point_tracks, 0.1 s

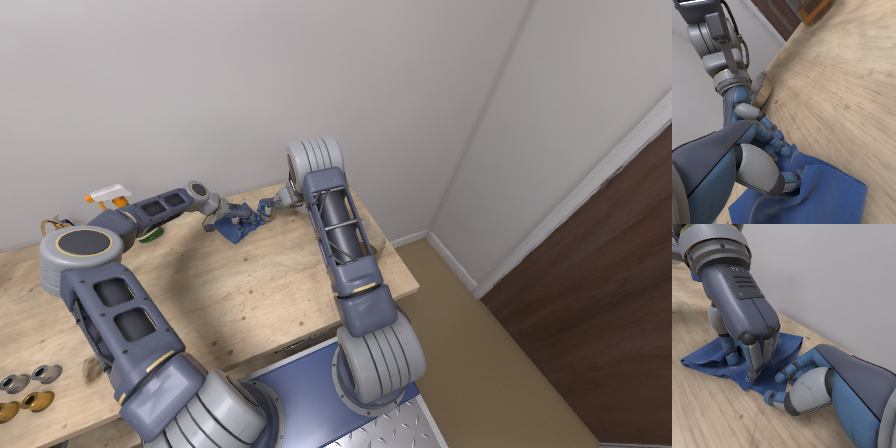R -282 -16 898, -43 83 36, -67 -56 48, 6, tips 13 26 105, 13 52 106, 5 37 62, -8 34 55. L -321 11 872, 3 65 76, -89 36 -27, 13, tips 12 -21 104, 13 -57 105, 5 -36 63, -8 -34 56. Camera 681, 0 -66 -75
0: (270.9, 191.0, 0.855)
1: (262.0, 220.8, 0.891)
2: (258.4, 217.0, 0.904)
3: (0.013, 0.026, 0.105)
4: (0.013, 0.052, 0.106)
5: (0.005, 0.037, 0.062)
6: (-0.008, 0.034, 0.055)
10: (235.9, 202.6, 0.780)
11: (242.6, 227.7, 0.867)
12: (251.7, 224.4, 0.876)
13: (0.012, -0.021, 0.104)
14: (0.013, -0.057, 0.105)
15: (0.005, -0.036, 0.063)
16: (-0.008, -0.034, 0.056)

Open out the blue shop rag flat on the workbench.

0: (270.9, 191.3, 0.855)
1: (262.1, 221.1, 0.892)
2: (258.4, 217.3, 0.905)
4: (0.012, 0.053, 0.105)
10: (235.1, 203.4, 0.781)
11: (242.7, 228.1, 0.868)
12: (250.2, 225.4, 0.876)
13: (0.013, -0.025, 0.104)
14: (0.013, -0.052, 0.105)
15: (0.004, -0.037, 0.062)
